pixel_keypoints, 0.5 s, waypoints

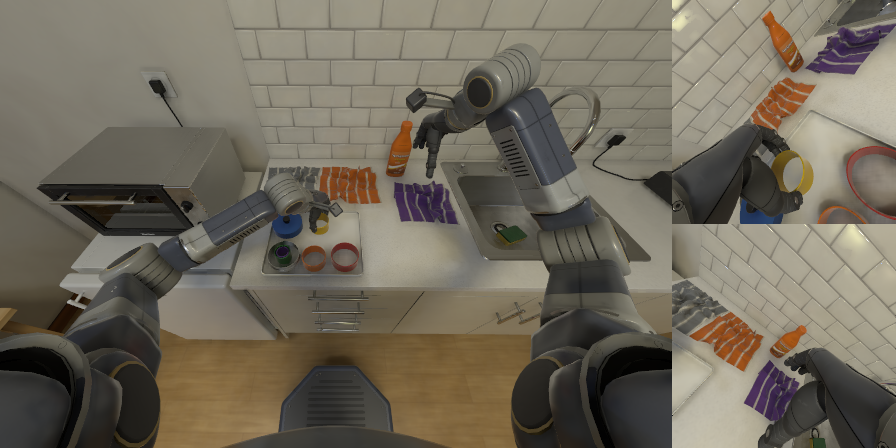R 215 -162 548, 0 62 78, 0 -78 62, 96, tips 15 -12 123, 21 106 124, 4 106 125, -13 107 122, -28 104 102. L -51 -13 687, 0 62 79, -34 74 -58, 55, tips 15 -10 124, 24 -79 126, 6 -80 125, -10 -42 56, -22 -42 51. Base. Head 0 52. Camera 1540, 0 -62 -79

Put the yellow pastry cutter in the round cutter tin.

R604325499592422500581380499 L436483426440536441450511432t501490500i499505500m500506499r500500501l501500500 B500500500
